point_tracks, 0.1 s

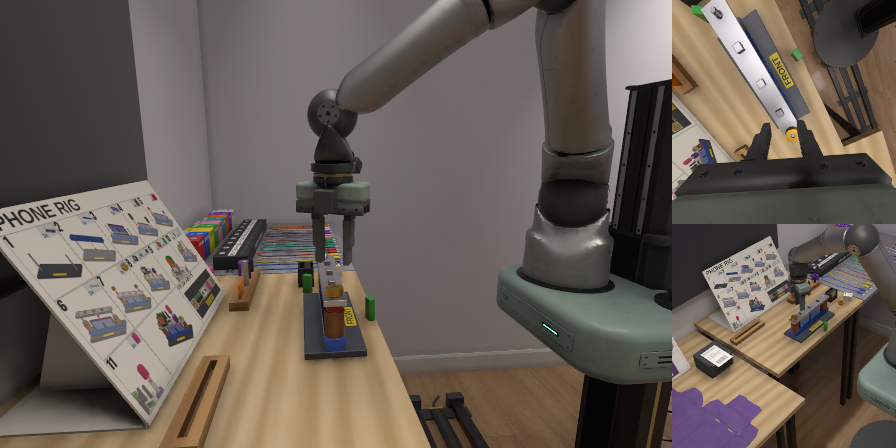R -4 52 614, 1 98 20, 94 6 -33, 36. Base. Camera 1129, -1 -98 -20
0: (332.1, 181.9, 0.590)
1: (316.9, 253.1, 0.623)
2: (349.0, 256.2, 0.605)
base: (0.000, 0.000, 0.000)

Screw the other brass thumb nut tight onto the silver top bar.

0: (331.8, 178.4, 0.618)
1: (315.1, 248.5, 0.641)
2: (349.4, 247.7, 0.645)
